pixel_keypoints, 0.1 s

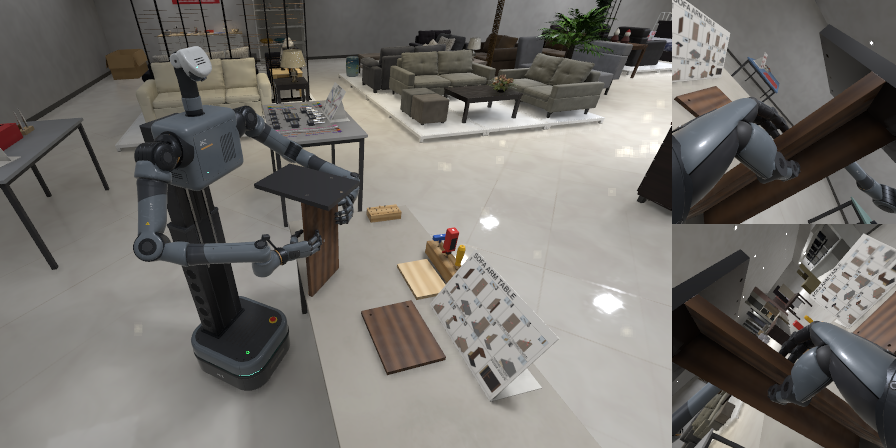R -105 37 1316, 25 -53 81, 97 12 -22, 46, tips 17 15 124, 26 78 125, 6 78 125, -15 78 121. L -13 -48 1437, -77 36 -53, -64 -43 64, 46, tips 17 -16 124, 26 -78 124, 6 -78 124, -15 -78 121. Base. Camera 1799, -1 -83 -56

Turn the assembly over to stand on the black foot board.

R461541500465511499478514501t500506500i500495500m500495500r500495500 L517468500492477497500485503t500495500i500504500m500505500r500505500 B500500500
